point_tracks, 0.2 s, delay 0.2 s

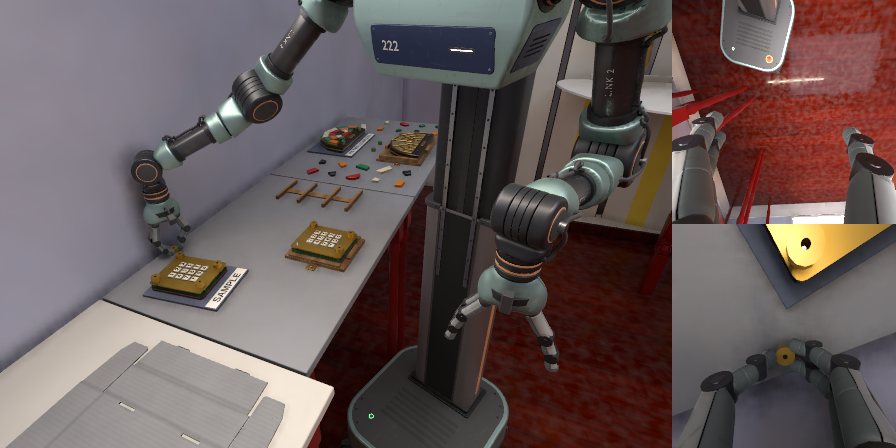R -444 61 1094, 6 85 53, -72 40 -57, 11, tips 0 -15 145, 12 13 147, -12 12 146. L 257 188 628, 6 85 53, 85 23 -47, 126, tips 0 75 145, 12 -74 147, -12 -74 147. Base. Camera 621, -6 -85 -53
0: (160.1, 207.2, 1.031)
1: (177.9, 243.0, 1.103)
2: (167.2, 247.8, 1.085)
3: (0.000, -0.015, 0.145)
4: (0.012, 0.013, 0.147)
5: (-0.012, 0.012, 0.146)
10: (511.7, 284.1, 0.565)
11: (549.9, 361.2, 0.594)
12: (452.6, 326.3, 0.663)
13: (0.000, 0.075, 0.145)
14: (0.012, -0.074, 0.147)
15: (-0.012, -0.074, 0.147)
base: (0.000, 0.000, 0.000)

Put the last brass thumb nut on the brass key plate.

0: (158.3, 197.5, 1.016)
1: (174.6, 235.2, 1.085)
2: (167.6, 238.4, 1.073)
3: (0.000, -0.004, 0.141)
4: (0.012, 0.002, 0.143)
5: (-0.012, 0.005, 0.143)
10: (511.7, 284.1, 0.566)
11: (549.9, 361.2, 0.594)
12: (452.6, 326.3, 0.663)
